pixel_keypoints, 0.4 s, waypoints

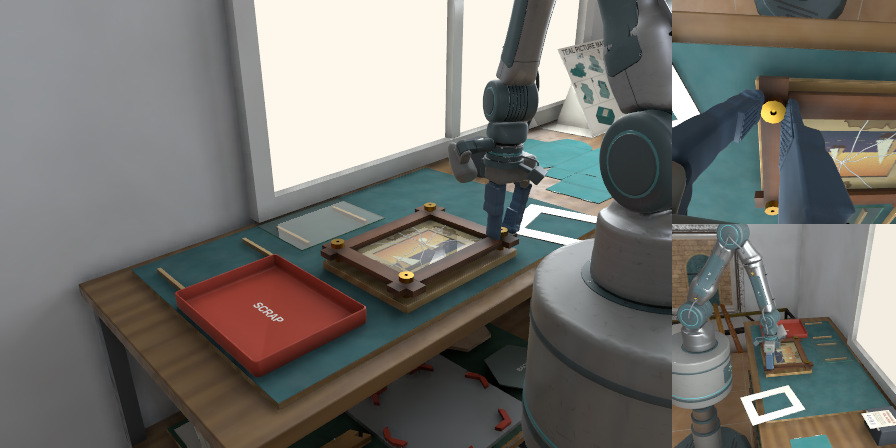R 305 14 1131, 1 92 39, -91 16 -38, 23. Base. Camera 557, -6 -91 -40

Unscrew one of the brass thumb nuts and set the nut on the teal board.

R666421498663507501664517486 B500500500
